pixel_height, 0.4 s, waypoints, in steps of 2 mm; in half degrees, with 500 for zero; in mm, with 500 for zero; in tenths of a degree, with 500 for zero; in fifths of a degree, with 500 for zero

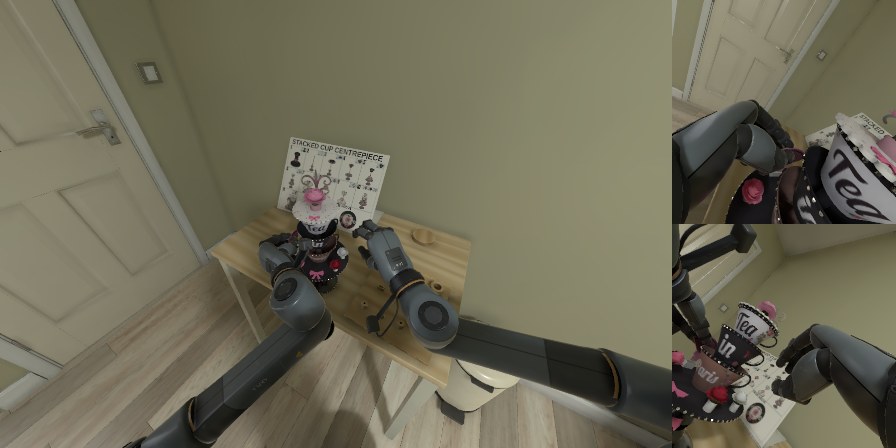R 59 362 385, -32 51 80, -19 -86 47, 20, tips 17 29 124, 25 65 125, 6 65 125, -13 40 66. L -120 389 423, 24 34 91, 97 0 -25, 0, tips 17 -38 123, 24 -53 125, 6 -52 124, -13 -42 57. Base. Head -6 39. Camera 1298, 0 62 78, 100 0 0

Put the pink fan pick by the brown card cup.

R360241468500500500501t500500500i500500500r500500500 L287239454500499501500t501492497i500506498m500504498r500501501
